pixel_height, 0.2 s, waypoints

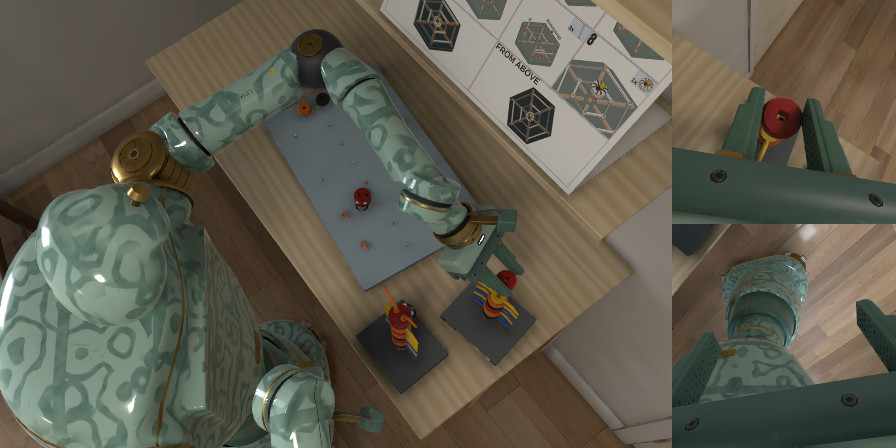R -125 894 71, 0 100 0, 10 0 -99, 110. L 168 920 282, 59 70 -39, -55 -1 -84, 31. Base. Camera 1187, -10 92 39, 99 11 0

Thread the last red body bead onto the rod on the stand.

R318419293 L506280257500499500490 B500500500
